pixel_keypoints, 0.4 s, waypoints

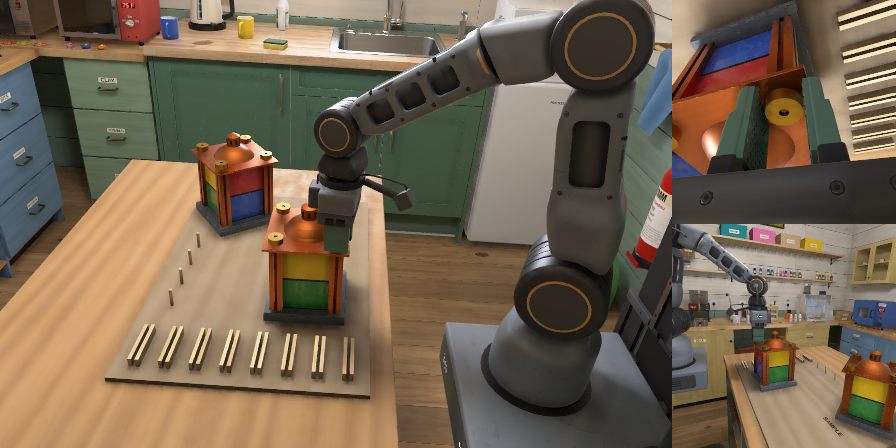R 4 23 877, -5 85 52, -17 50 -85, 28. Base. Camera 649, 5 -85 -52

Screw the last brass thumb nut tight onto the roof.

R506417499493508494511529504 B500500500
